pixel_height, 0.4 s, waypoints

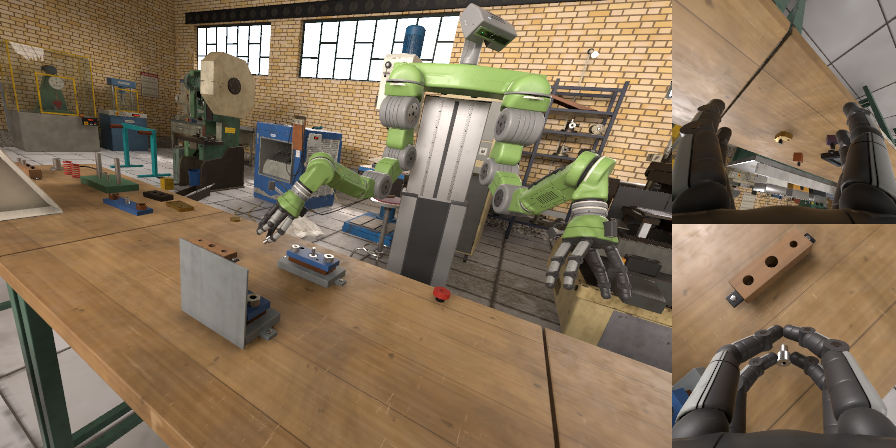R -167 327 846, -56 81 -18, -30 0 95, 0, tips 18 -7 146, 18 6 146, -18 14 146, -18 -15 147. L 552 245 549, -5 88 -47, 98 13 15, 126, tips 18 75 147, 18 -75 147, -18 -74 147, -18 74 146. Base. Camera 375, 4 30 95, 99 -13 0

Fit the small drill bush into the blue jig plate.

R262234041519500442500t500501501i500497498m500495498r500505498 L587287130501501500500t500500500i500500500m500501500r500500500 B500500500
